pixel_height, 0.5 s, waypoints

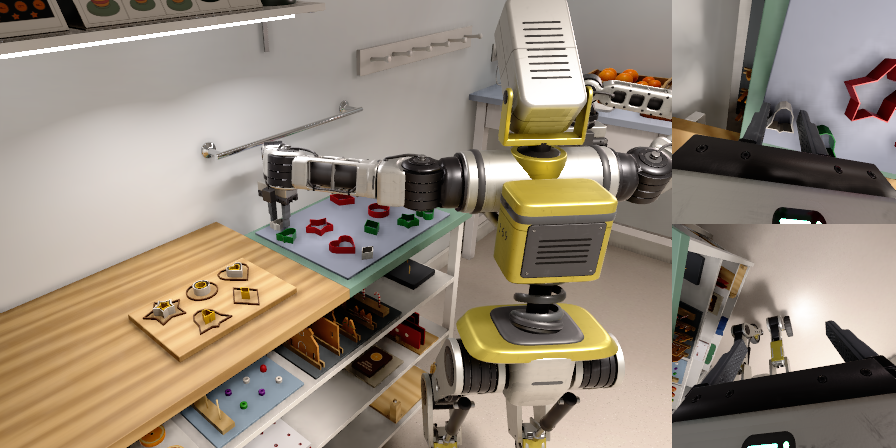R 594 521 1258, 0 100 0, 100 0 3, 110. L -181 694 1348, 0 100 0, 79 0 -62, 38. Base. Camera 722, -1 47 88, 100 3 0

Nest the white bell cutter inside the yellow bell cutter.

L279216039500500500483 B500500500
